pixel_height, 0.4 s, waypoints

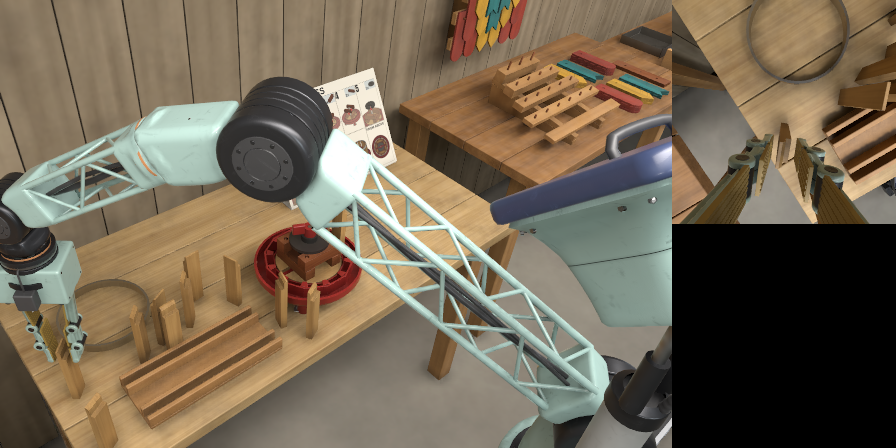R -460 954 731, 1 100 0, 100 -1 3, 32. Base. Camera 1096, 4 64 76, 100 -6 0

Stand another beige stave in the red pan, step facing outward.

R065352127500500501500
